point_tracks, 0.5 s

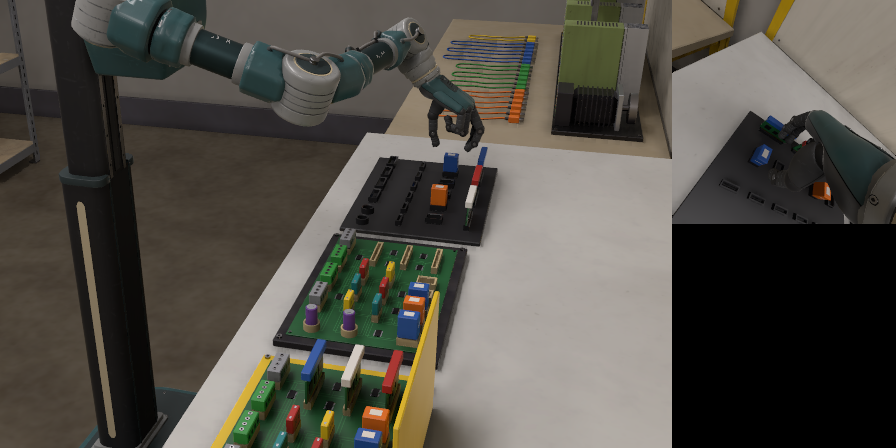R 230 -162 1723, -1 90 43, 97 12 -23, 49, tips 15 15 124, 24 79 125, 7 78 126, -10 40 66, -21 39 59. Base. Camera 697, 0 -90 -44
0: (455.6, 81.5, 1.671)
1: (434.2, 139.0, 1.731)
2: (469.1, 142.4, 1.715)
3: (0.015, 0.015, 0.124)
4: (0.024, 0.079, 0.125)
5: (0.007, 0.078, 0.126)
6: (-0.010, 0.040, 0.066)
7: (-0.021, 0.039, 0.059)
base: (0.000, 0.000, 0.000)

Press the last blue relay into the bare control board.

0: (455.8, 84.8, 1.689)
1: (435.0, 141.5, 1.750)
2: (469.5, 144.6, 1.734)
3: (0.015, 0.015, 0.125)
5: (0.006, 0.078, 0.126)
6: (-0.010, 0.040, 0.065)
